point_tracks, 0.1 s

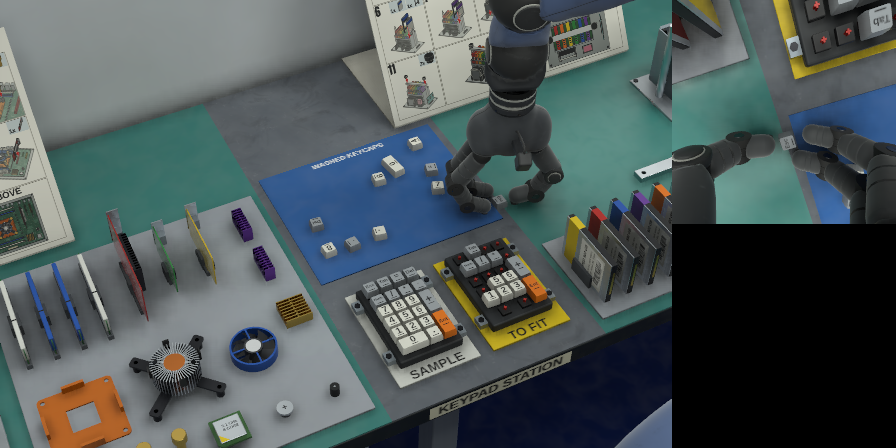R 232 -32 1570, 3 70 72, -100 7 -3, 23, tips 0 -21 159, 15 29 160, -15 20 160. Camera 1964, -3 -70 -72
0: (507.3, 135.6, 1.484)
1: (515.8, 199.0, 1.571)
2: (485.6, 201.2, 1.569)
3: (0.000, -0.021, 0.159)
4: (0.015, 0.029, 0.160)
5: (-0.015, 0.020, 0.160)

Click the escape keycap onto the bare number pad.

0: (504.8, 133.9, 1.483)
1: (513.9, 196.4, 1.570)
2: (484.0, 200.5, 1.567)
3: (0.000, -0.023, 0.159)
4: (0.015, 0.024, 0.160)
5: (-0.015, 0.022, 0.160)
